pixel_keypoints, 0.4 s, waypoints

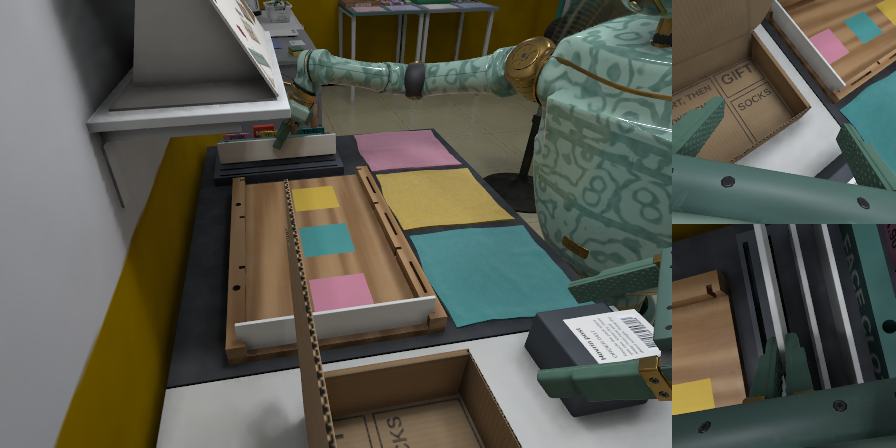R -148 -207 1070, -48 77 41, -18 -55 82, 5. L 203 91 357, -57 36 74, 57 -47 67, 110. Base. Camera 522, -1 -82 -57

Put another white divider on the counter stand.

R479344364455416373454411369 L890611499 B500500500
